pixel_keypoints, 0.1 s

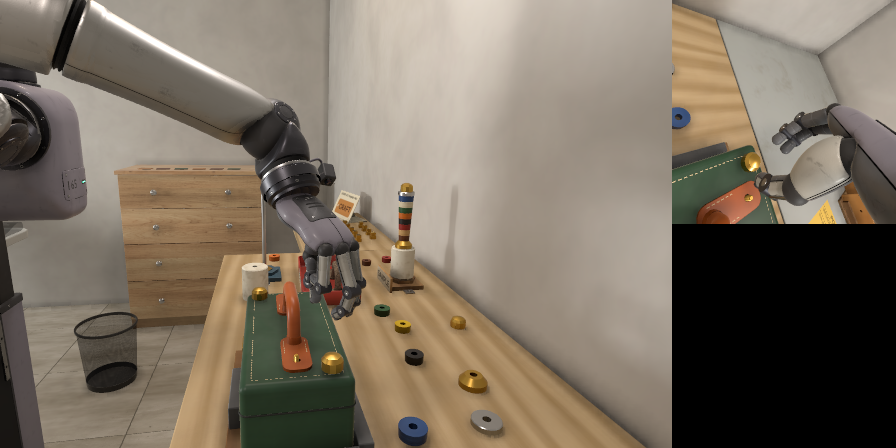R -8 82 439, -3 97 22, 65 19 -74, 31, tips 12 17 104, 19 61 105, 5 61 105, -9 34 55. Base. Camera 1168, 2 -98 -21

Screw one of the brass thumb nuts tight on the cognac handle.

R500475482476636456522646510t500501500i500500500m500500500r500500500
